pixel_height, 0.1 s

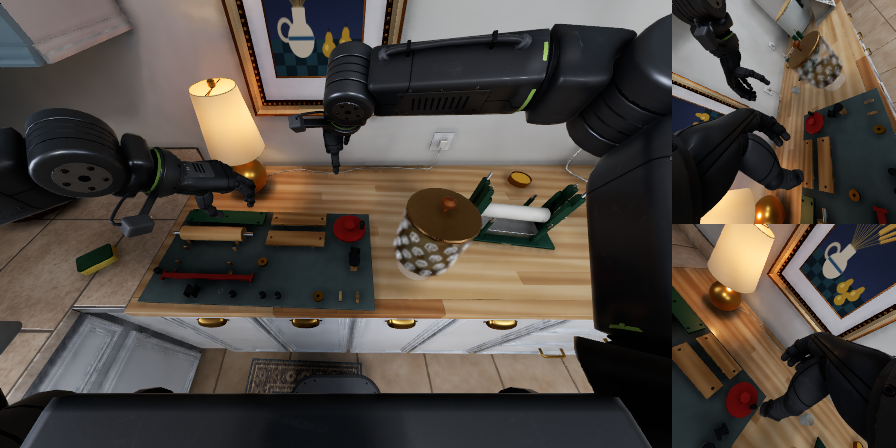R -9 294 412, 1 100 0, -17 0 99, 61, tips 13 3 105, 18 76 105, 3 76 106, -11 76 102, -23 77 91. L -193 306 282, -5 98 21, -84 7 -54, 42, tips 13 -12 104, 20 -67 106, 5 -67 105, -9 -34 56, -18 -33 49. Base. Head 0 52. Camera 663, -1 79 62, 100 1 0

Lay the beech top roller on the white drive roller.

R330157365500500499501t500500500i500500500m500500500r500500500l499500501 L231206353500500500500t500500500i500500500m500500500r500500499l500500500 B498559500
